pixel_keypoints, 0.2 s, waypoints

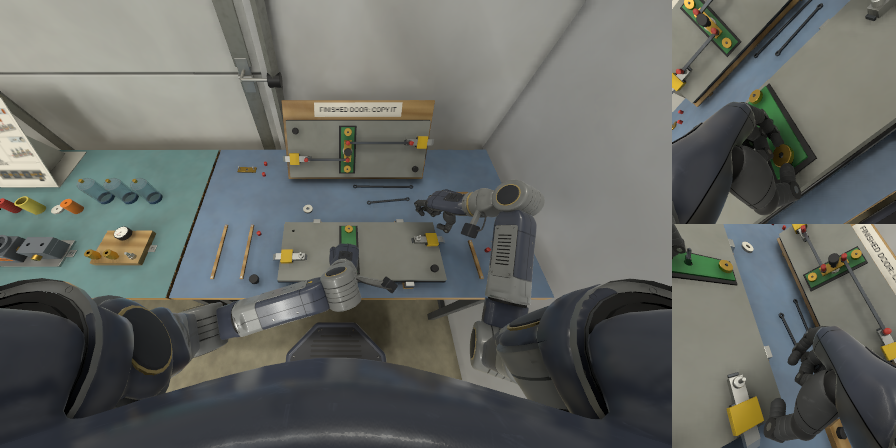R 277 -7 676, 0 50 87, -70 -61 36, 27, tips 16 18 107, 16 76 107, 7 44 74, -10 40 66, -21 39 59. L 38 129 674, 0 49 87, -12 86 -49, 10, tips 17 -29 106, 18 -65 108, 6 -44 74, -10 -40 66, -21 -39 59. Base. Head 0 60. Camera 692, 0 -50 -87

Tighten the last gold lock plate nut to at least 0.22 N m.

R609459500598501502586489498t499500499i500500500m500500500r500500500l500500500 L514539500511568504512558496t501488494i503516492m500500497r500500497l500500498 B500500500 E500499
